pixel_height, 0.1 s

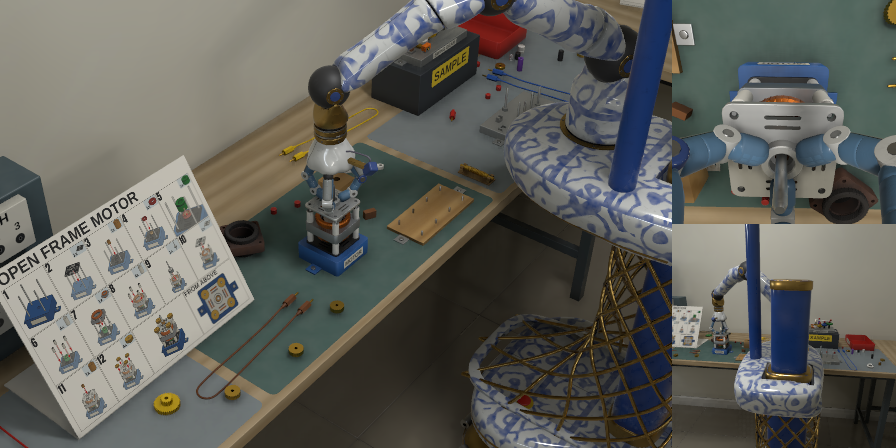R -7 1131 1521, 2 100 0, -92 1 -38, 22, tips 0 -20 132, 16 9 132, -16 8 132. Base. Camera 1257, 0 61 79, 100 0 0

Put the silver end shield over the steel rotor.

R331205121500500500485t500509495i487493491m512493492 B500500500
